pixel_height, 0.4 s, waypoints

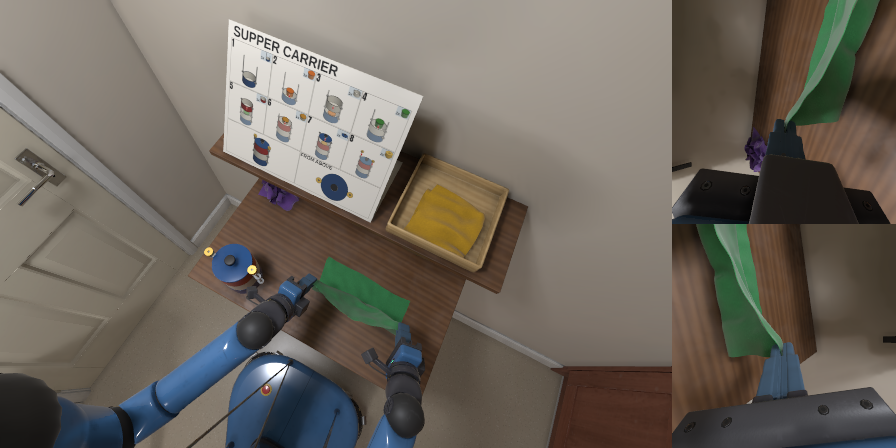R 183 863 83, 18 62 76, 29 -77 56, 2. L -55 864 209, 46 63 63, -29 77 -56, 2. Base. Camera 1037, 2 92 40, 100 -2 0

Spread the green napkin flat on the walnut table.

R393343141494503501501 L303294140495499503501 B500501500
